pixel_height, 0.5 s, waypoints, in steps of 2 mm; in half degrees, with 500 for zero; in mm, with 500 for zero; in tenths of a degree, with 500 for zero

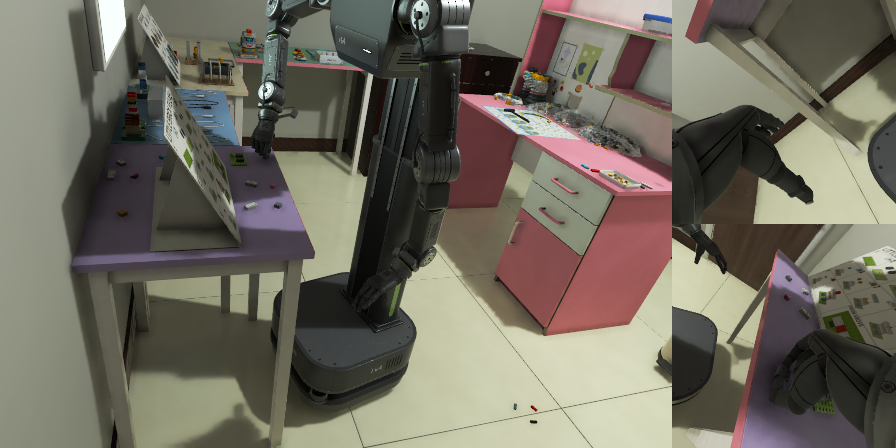R -145 595 1349, 0 100 -1, -9 -1 -100, 5, tips 15 25 90, 15 50 91, 5 37 58, -8 34 52, -17 33 47. L 206 821 963, -14 97 -19, 88 21 43, 81, tips 13 10 103, 18 -89 104, 3 -90 105, -11 -90 102, -24 -88 86. Base. Camera 1361, 7 51 86, 99 -13 0

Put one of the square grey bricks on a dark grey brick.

R252153396480498502495t500504498i501495498m500500496r500500497l500501497 L369303270500500500500 B500500500
